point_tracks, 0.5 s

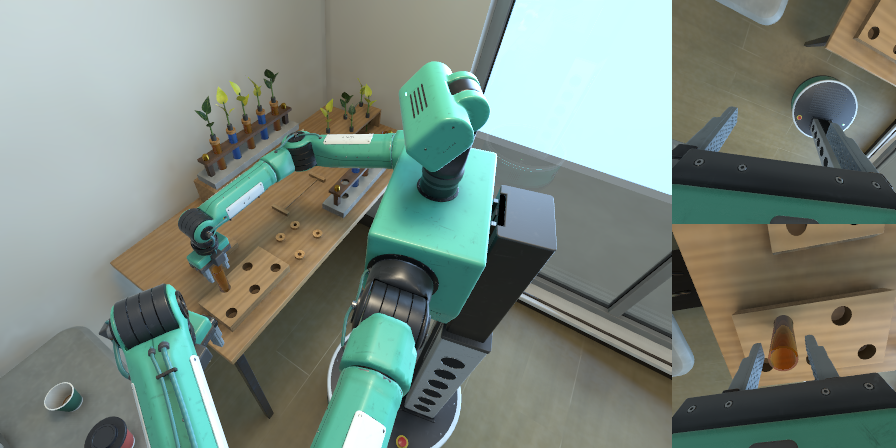R -353 142 1043, 0 66 75, 55 -63 55, 51. L -241 260 611, 0 66 75, 35 -70 62, 110. Base. Camera 1852, 0 -66 -75
0: (206.0, 245.9, 0.952)
1: (208.1, 278.9, 1.023)
2: (225.6, 262.2, 1.062)
10: (173.3, 343.7, 0.521)
11: (217.8, 337.7, 0.651)
12: (173.6, 409.7, 0.571)
base: (0.000, 0.000, 0.000)

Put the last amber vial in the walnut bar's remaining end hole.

0: (206.3, 246.6, 0.955)
1: (214.7, 273.5, 1.039)
2: (219.6, 268.8, 1.050)
10: (173.5, 343.8, 0.521)
11: (217.8, 337.8, 0.651)
12: (173.6, 409.8, 0.571)
